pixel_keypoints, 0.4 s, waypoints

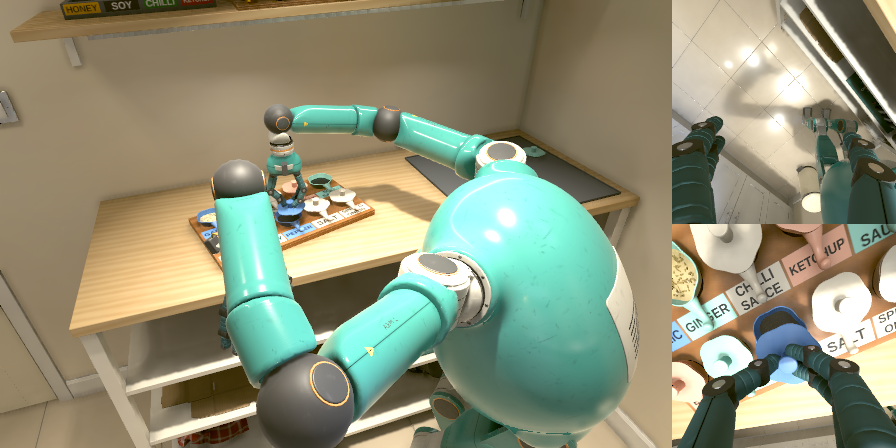R -130 -62 1229, 4 83 56, 99 -12 11, 7, tips 0 -12 145, 12 10 146, -12 15 146. L -122 144 734, 3 83 55, 49 -50 72, 126, tips 0 75 145, 12 -74 147, -12 -74 147. Base. Camera 1578, -4 -83 -56

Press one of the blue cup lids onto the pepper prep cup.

R446407500447467500455466500t500512495i500492496m500489496 L415543500 B500500500
